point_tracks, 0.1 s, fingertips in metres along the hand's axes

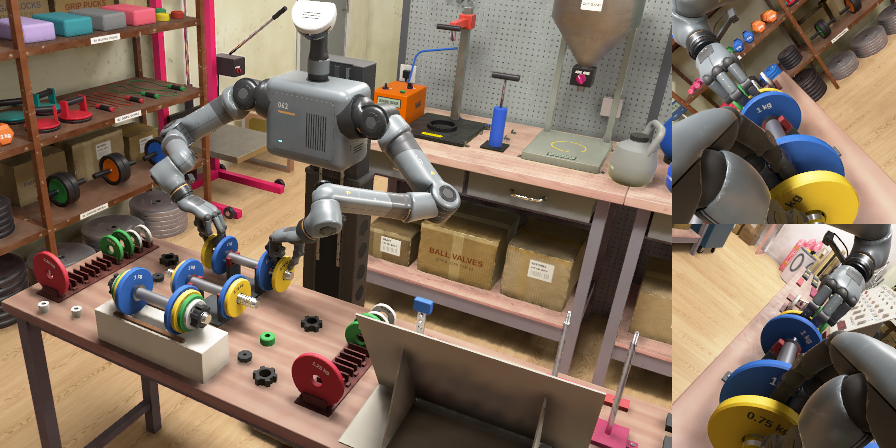R -348 41 1848, 13 93 35, 87 6 -49, 25, tips 16 26 123, 25 68 125, 6 67 124, -13 41 60. L -139 99 1750, -20 84 51, 83 42 -37, 25, tips 17 -25 124, 25 -67 125, 6 -66 124, -13 -42 60. Base. Camera 972, 5 -90 -43
0: (202.9, 197.5, 1.806)
1: (205.3, 237.0, 1.859)
2: (217.8, 238.1, 1.837)
3 thumb: (0.016, 0.026, 0.123)
4 index: (0.025, 0.068, 0.125)
5 middle: (0.006, 0.067, 0.124)
6 ring: (-0.013, 0.041, 0.060)
10: (290.3, 222.6, 1.689)
11: (289.9, 264.0, 1.742)
12: (276.3, 256.6, 1.759)
13 thumb: (0.017, -0.025, 0.124)
14 index: (0.025, -0.067, 0.125)
15 middle: (0.006, -0.066, 0.124)
16 ring: (-0.013, -0.042, 0.060)
base: (0.000, 0.000, 0.000)

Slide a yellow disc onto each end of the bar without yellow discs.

0: (203.0, 193.3, 1.800)
1: (203.3, 232.9, 1.857)
2: (220.1, 234.3, 1.827)
3 thumb: (0.017, 0.020, 0.123)
4 index: (0.026, 0.073, 0.125)
5 middle: (0.006, 0.081, 0.124)
6 ring: (-0.013, 0.040, 0.066)
10: (290.3, 218.1, 1.684)
11: (292.2, 261.0, 1.734)
12: (274.1, 251.1, 1.756)
13 thumb: (0.017, -0.020, 0.124)
14 index: (0.026, -0.073, 0.125)
15 middle: (0.006, -0.081, 0.124)
16 ring: (-0.013, -0.041, 0.065)
